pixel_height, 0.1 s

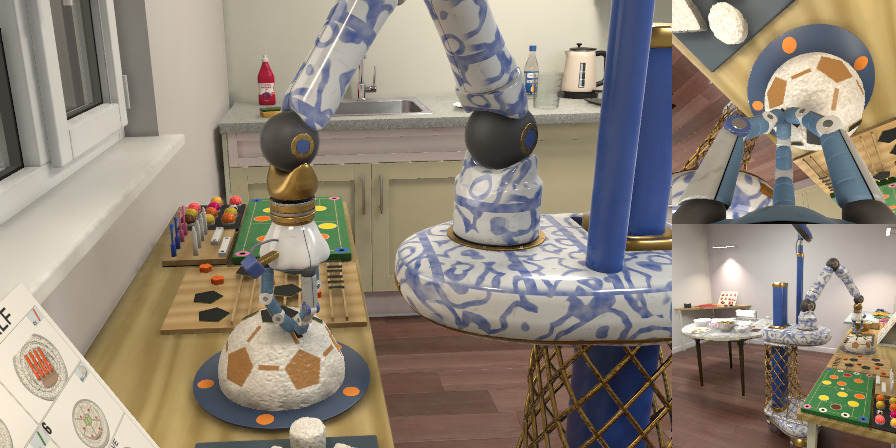R -61 410 826, 0 100 2, -48 -1 88, 1, tips 0 -8 146, 9 4 147, -7 4 147. Base. Camera 536, -1 31 95, 100 2 0

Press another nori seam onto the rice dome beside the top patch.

R296323121500501500499t500502499i496499498m504498498 B500500500
